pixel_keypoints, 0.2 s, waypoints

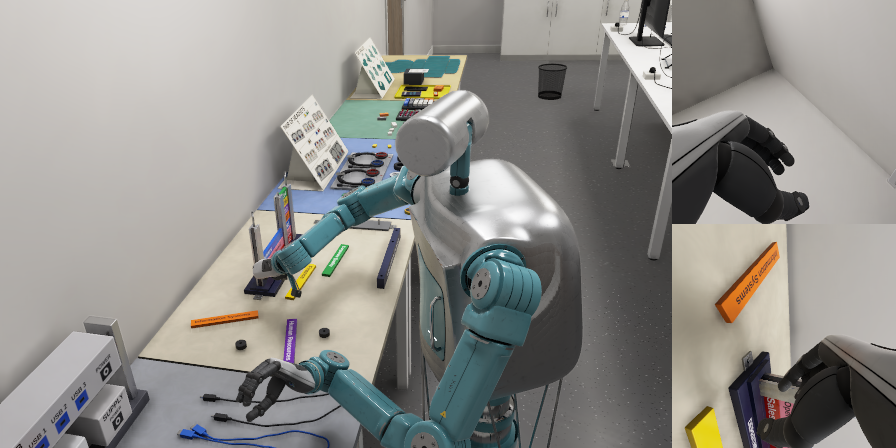R -178 153 1721, 16 29 94, -98 -2 17, 23, tips 15 20 124, 15 73 126, 7 43 74. L -157 327 1081, -58 55 -59, 18 80 57, 32, tips 14 -23 125, 21 -70 125, 4 -70 125. Base. Camera 1005, -6 -88 -47

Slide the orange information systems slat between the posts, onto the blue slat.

R421562498441584494425579497t500500500i500500500m500500500 L454700500416781499409756502t500500500i500500500m500500500 B500500500
